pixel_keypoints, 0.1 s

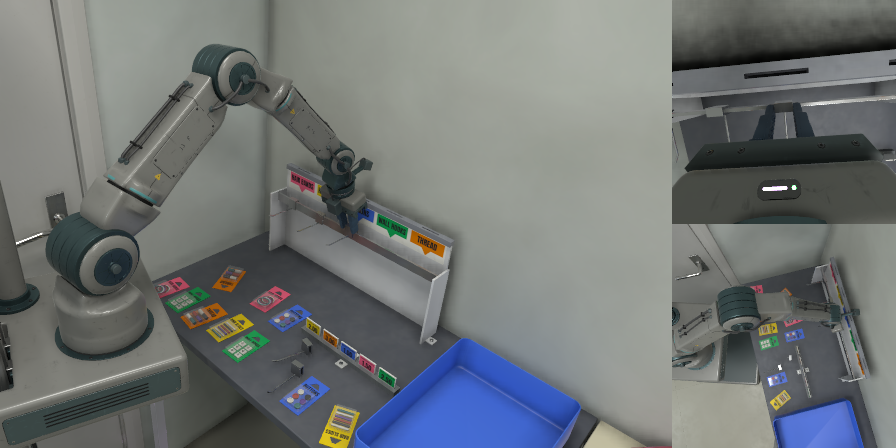R 33 4 1416, 15 70 69, 73 39 -56, 25. Base. Camera 906, 8 -86 -50

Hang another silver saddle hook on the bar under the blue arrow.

R505451502509501497514505507 B500500500
